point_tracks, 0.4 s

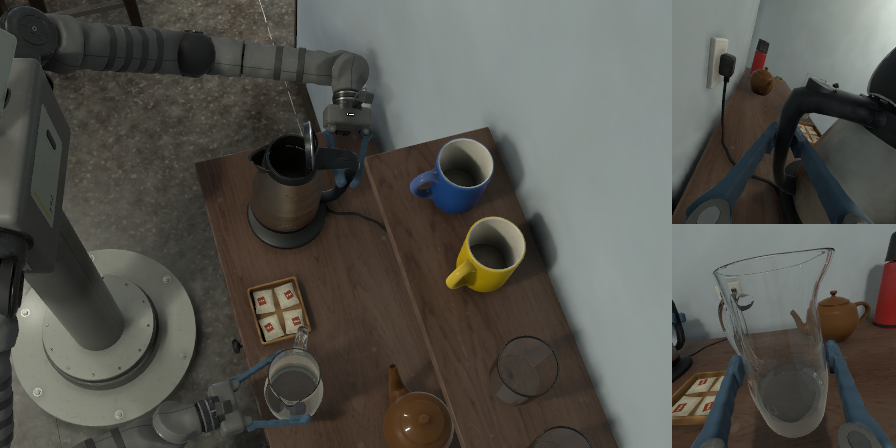R -86 324 1822, 92 -26 31, 36 87 -34, 124. L 26 -93 1946, 1 97 -23, -96 -5 -26, 12. Camera 1903, 5 -38 -92
0: (234.5, 404.9, 1.786)
1: (279.6, 352.6, 1.847)
2: (304.3, 419.9, 1.798)
10: (346.3, 126.0, 1.974)
11: (339.9, 179.0, 1.942)
12: (354.4, 180.0, 1.951)

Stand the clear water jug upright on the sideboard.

0: (234.6, 405.1, 1.786)
1: (283.7, 363.4, 1.839)
2: (300.3, 409.1, 1.806)
10: (342.9, 122.7, 1.966)
11: (342.3, 176.5, 1.938)
12: (351.3, 176.6, 1.943)
